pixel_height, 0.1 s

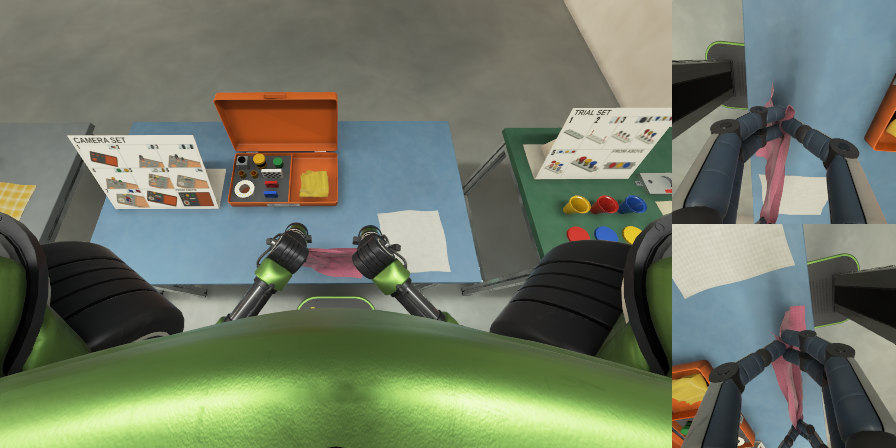R 92 788 207, 0 100 -1, -12 -1 -99, 0, tips 0 -7 143, 12 6 145, -12 5 145. L -111 805 222, 0 100 -1, 0 1 100, 0, tips 0 6 142, 12 -7 144, -12 -7 145. Base. Head 0 69. Camera 953, 0 93 36, 100 0 0

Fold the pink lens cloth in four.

R364252166500500500501t500507497i500495498m500495497 L301249148500500500500t500496498i500504498m500505498 B500500500 E500499
